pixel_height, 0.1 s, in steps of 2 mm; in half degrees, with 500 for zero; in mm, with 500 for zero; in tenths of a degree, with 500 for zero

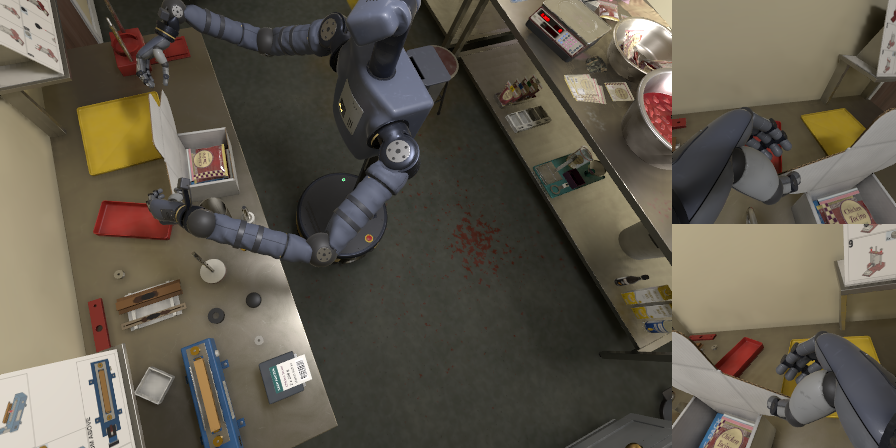R -471 935 792, 19 65 -74, -97 0 -24, 28, tips 15 25 125, 21 68 125, 4 68 125, -12 69 121, -28 71 109. L -377 934 409, -19 64 74, 97 0 24, 28, tips 15 -25 124, 21 -68 125, 4 -69 125, -12 -69 121, -28 -71 109. Base. Camera 2062, 11 94 33, 99 -11 0

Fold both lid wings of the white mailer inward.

R159089556500500500500t500501500i500500500m500499500r500500500l500500500 L169188556500501500500t500500500i500500500m500500500r500500500l500500500 B500500500
